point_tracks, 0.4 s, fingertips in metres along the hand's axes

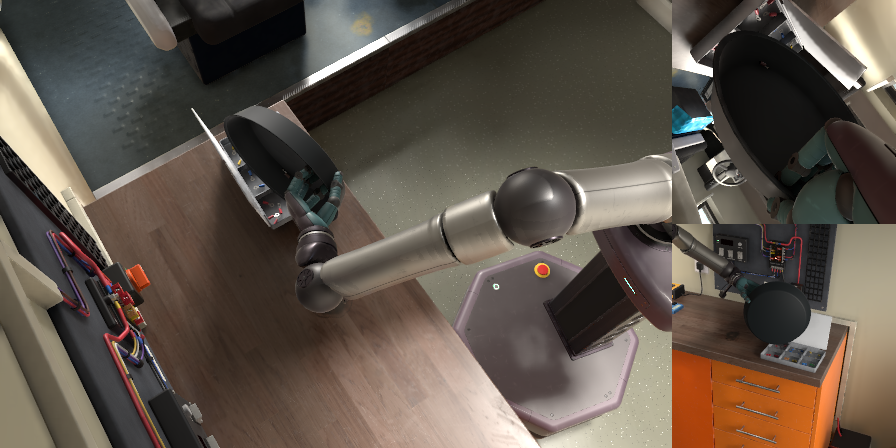R -8 -83 1157, 48 -81 35, -78 -20 60, 0, tips 14 35 123, 21 46 124, 4 50 123, -13 51 119, -28 52 109. Camera 1247, -1 -41 -91
0: (297.0, 231.1, 1.115)
1: (335.1, 177.2, 1.151)
2: (326.4, 175.4, 1.162)
3 thumb: (0.014, 0.035, 0.123)
4 index: (0.021, 0.046, 0.124)
5 middle: (0.004, 0.050, 0.123)
6 ring: (-0.013, 0.051, 0.119)
7 little: (-0.028, 0.052, 0.109)

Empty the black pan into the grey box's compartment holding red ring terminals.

0: (295.3, 240.9, 1.121)
1: (334.3, 185.6, 1.147)
2: (325.7, 183.0, 1.159)
3 thumb: (0.017, 0.063, 0.110)
4 index: (0.020, 0.040, 0.122)
5 middle: (0.004, 0.045, 0.121)
6 ring: (-0.011, 0.043, 0.113)
7 little: (-0.028, 0.053, 0.108)
